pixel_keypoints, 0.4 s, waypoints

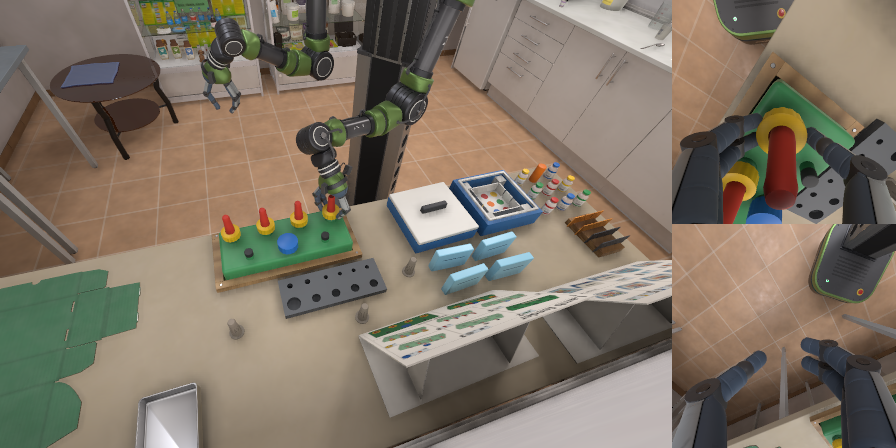R -384 -408 1086, -4 63 78, 99 14 -6, 37, tips 0 -28 146, 12 27 147, -12 26 147. L -13 -42 957, -4 63 78, 75 53 -39, 44, tips 0 30 145, 12 -31 146, -12 -32 146. Base. Camera 814, 4 -63 -78

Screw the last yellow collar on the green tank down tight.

R380271500380322500398324500t500499500i500500500m500500500 L496435500493487497496470502t500484496i500515497m500515497 B500500500
